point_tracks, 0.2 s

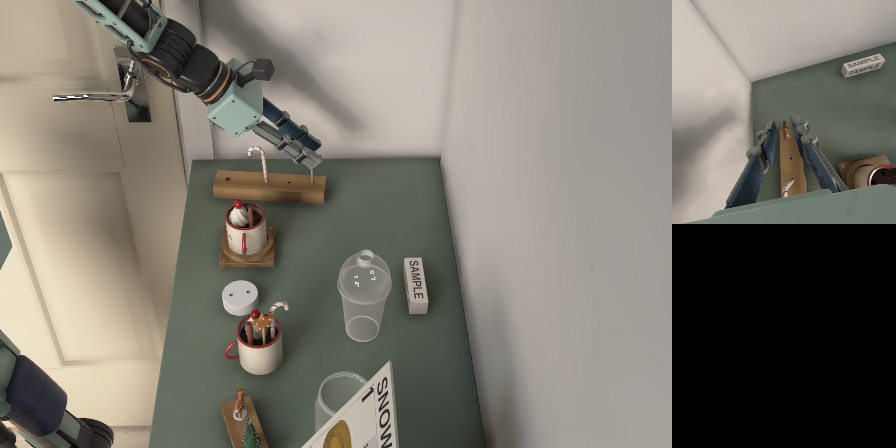R -45 -119 1398, 70 46 55, 7 72 -69, 27. Camera 1842, 1 -72 -69
0: (250.2, 107.9, 1.332)
1: (306.0, 138.7, 1.414)
2: (307.3, 158.1, 1.381)

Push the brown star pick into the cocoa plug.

0: (251.1, 108.6, 1.333)
1: (306.8, 139.4, 1.415)
2: (308.1, 158.7, 1.383)
